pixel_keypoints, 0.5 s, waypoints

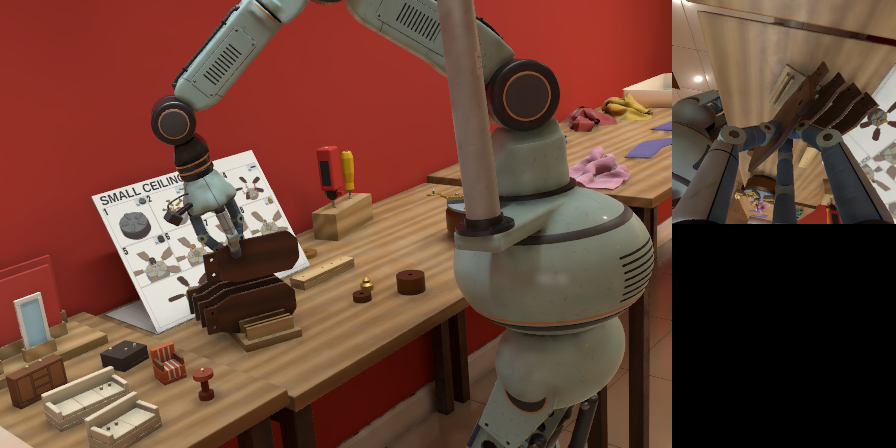R -182 44 1423, 34 86 37, -43 -21 88, 0, tips 0 -11 146, 5 5 145, -4 4 145. Base. Camera 617, -11 -95 -29

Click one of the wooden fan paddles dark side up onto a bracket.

R370446501404542485391528516t500536471i462476455m536477455 B511441500
